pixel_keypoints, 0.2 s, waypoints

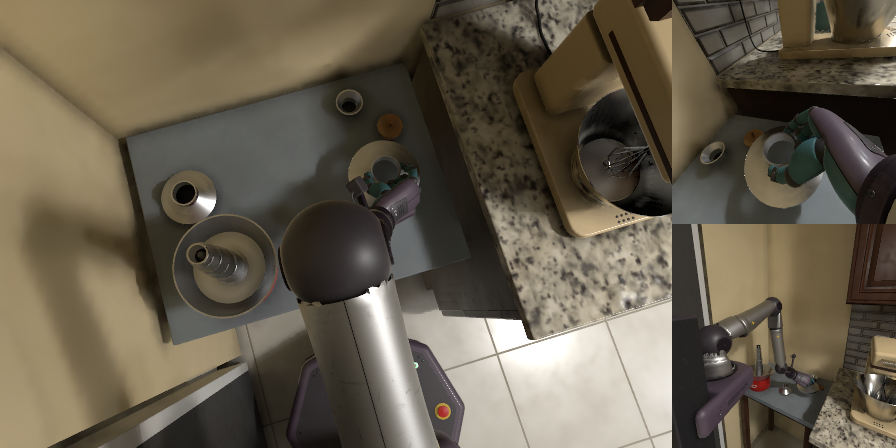R 99 -101 953, -20 -53 83, 96 -28 5, 35, tips 15 12 124, 15 80 125, 6 45 63, -10 42 57, -22 41 52. Base. Camera 1803, 0 -17 -98

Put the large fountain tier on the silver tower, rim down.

R564468475534426478554417477t501517498i502483498m500500501r500501499l500501499 B500500500
